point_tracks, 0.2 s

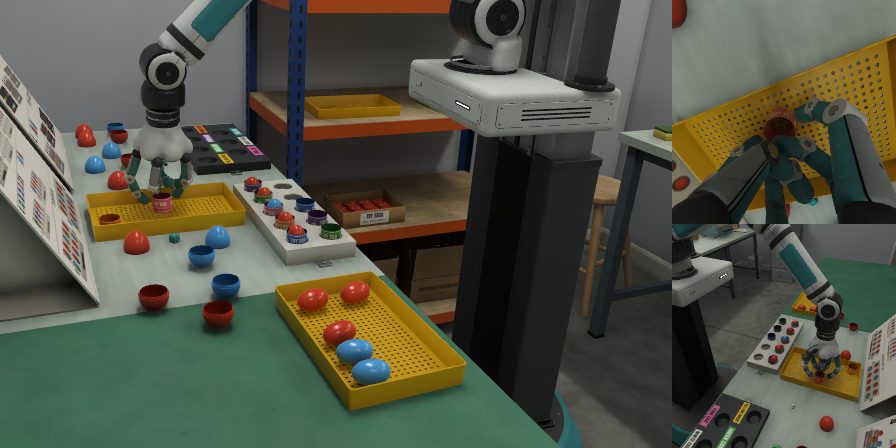R -328 -53 1349, -11 87 47, 59 44 -68, 20, tips 0 29 98, 31 -10 146, 5 -12 114, -6 -11 115, -31 -10 147. Camera 527, 5 -92 -39
0: (162.1, 136.3, 1.292)
1: (157.9, 190.8, 1.363)
2: (166.8, 199.5, 1.336)
3: (0.000, 0.029, 0.098)
4: (0.031, -0.010, 0.146)
5: (0.005, -0.012, 0.114)
6: (-0.006, -0.011, 0.115)
7: (-0.031, -0.010, 0.147)

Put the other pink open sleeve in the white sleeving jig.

0: (162.4, 139.1, 1.294)
1: (157.8, 193.1, 1.365)
2: (167.3, 202.4, 1.336)
3: (0.000, 0.028, 0.100)
5: (-0.008, -0.013, 0.102)
6: (0.008, -0.013, 0.103)
